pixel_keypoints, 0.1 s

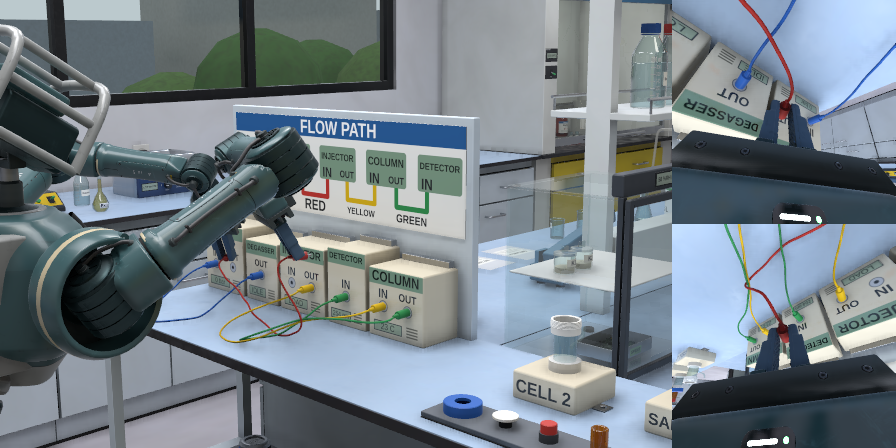R -74 49 1719, 48 82 31, -33 -16 93, 14. L -228 62 1982, 18 77 61, -94 -5 34, 14. Base. Camera 521, -1 -98 -18

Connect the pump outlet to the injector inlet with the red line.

R414464524448545531444543523 L368478509383544507390545508 B500500500
